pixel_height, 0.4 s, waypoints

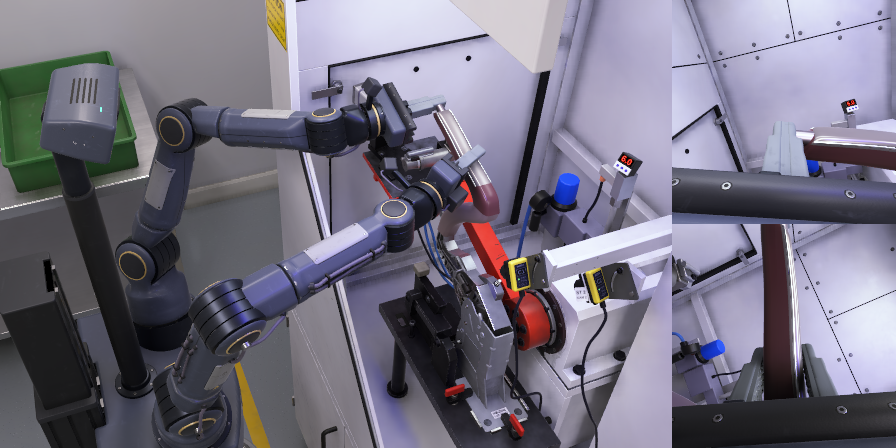R 243 797 1059, 68 -6 73, 20 -95 -26, 33. L 187 749 1172, 93 -4 37, 36 31 -88, 0. Camera 1246, 0 67 74, 100 0 0

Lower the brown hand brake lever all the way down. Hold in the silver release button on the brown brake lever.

R469158444497500499467 L436106486497501501500
